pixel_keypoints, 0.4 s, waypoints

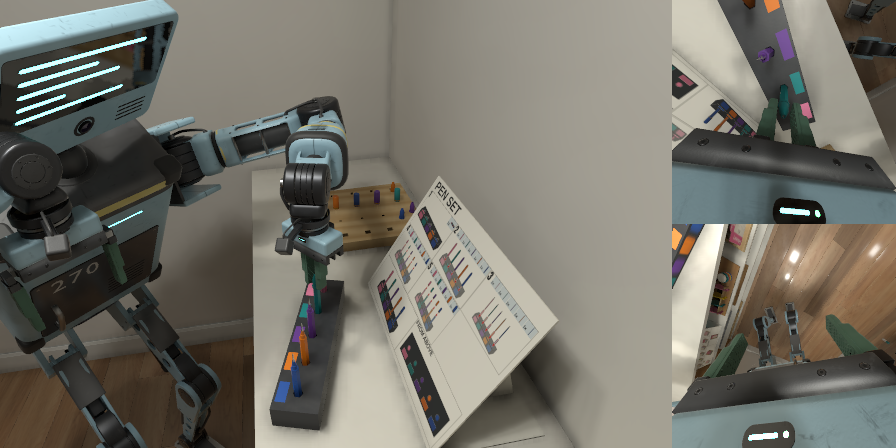R -369 104 648, 4 84 54, -62 45 -65, 110. L -39 107 868, 4 84 54, -74 -34 58, 19. Base. Camera 1489, -4 -84 -54

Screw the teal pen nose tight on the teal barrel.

R213503500 L474504500476578494483584506 B499500500
